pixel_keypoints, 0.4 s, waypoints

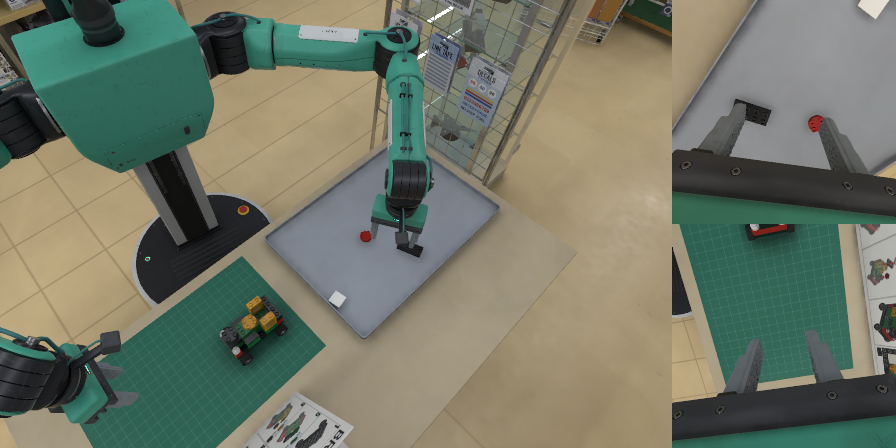R -361 271 713, 18 39 90, 68 61 -41, 46. L 133 31 987, -2 55 83, -96 -24 14, 78. Base. Camera 963, 1 -55 -84

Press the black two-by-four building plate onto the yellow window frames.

R233733501 L587472573560503569597525561 B500500500
